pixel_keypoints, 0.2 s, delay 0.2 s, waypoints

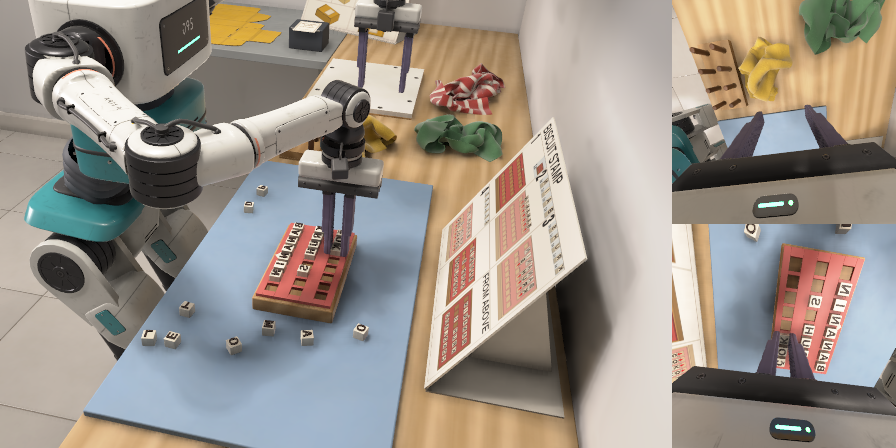R 1 38 1051, -5 84 55, -98 -15 15, 17. L 98 -302 1310, -5 83 55, 98 15 -15, 77. Base. Camera 664, 5 -84 -55

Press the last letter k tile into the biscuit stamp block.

R504442500513536500486529501 L551205500569293500521285500 B501500500
